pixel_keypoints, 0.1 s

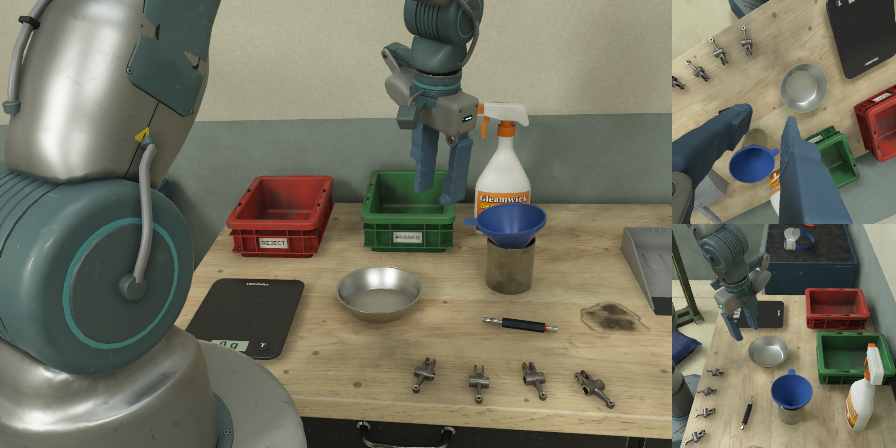R 133 -59 907, 0 83 55, -60 -44 66, 40. Camera 600, -6 -89 -45

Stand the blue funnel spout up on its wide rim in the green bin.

R635338508638459516611435509
